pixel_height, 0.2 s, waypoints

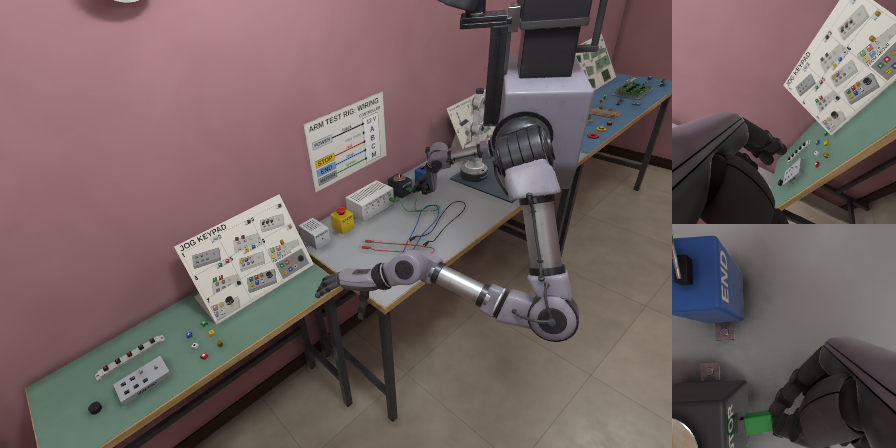R 230 1020 1647, -81 58 10, 59 80 11, 0, tips 12 46 124, 21 58 127, 5 43 66, -12 41 57, -27 38 53. L -83 804 781, -49 86 -14, 79 36 -50, 96, tips 15 12 123, 26 -105 124, 5 -106 125, -16 -106 122, -40 -102 103. Base. Camera 1067, -7 58 81, 99 12 0

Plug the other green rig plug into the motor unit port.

R411188051501499503501t505519491i498475489m500500498r500501499l500501498 L340301263500499499500 B500500500
